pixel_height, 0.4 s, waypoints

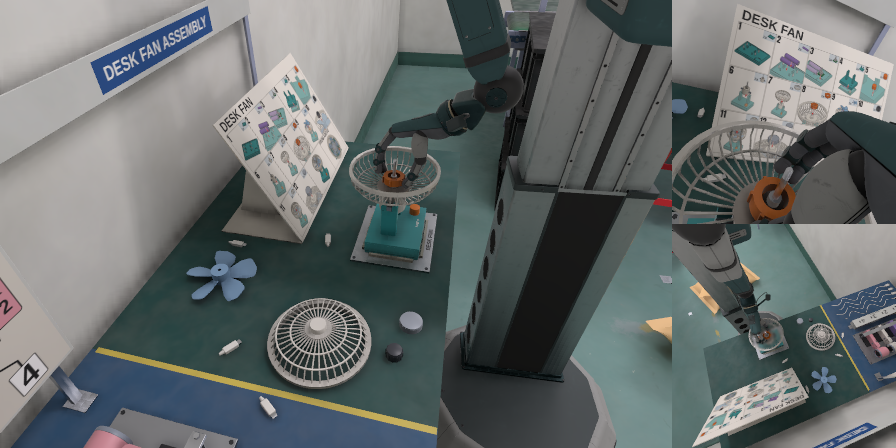R 96 448 703, -33 93 -19, -72 -11 69, 48, tips 15 15 125, 21 78 125, 4 78 125. Base. Camera 608, -2 63 78, 100 4 0

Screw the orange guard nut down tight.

R393175156548435468499t500500500i500499500
